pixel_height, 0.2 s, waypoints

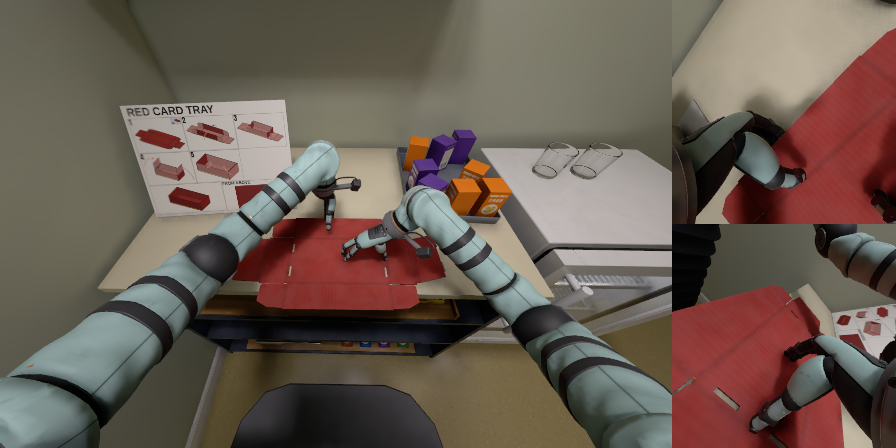R 74 492 306, -3 100 0, -100 -3 1, 81, tips 12 -11 103, 18 89 104, 3 91 105. L -20 476 408, -1 87 -50, -1 -50 -87, 41, tips 12 -13 104, 18 -68 105, 3 -66 105. Base. Head 1 42. Camera 505, 0 76 65, 100 0 0

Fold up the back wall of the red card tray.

R364259005500500499500t501500500i500500500m500498501 L328221038504500499498t500500500i500504500m500501500 B500500500
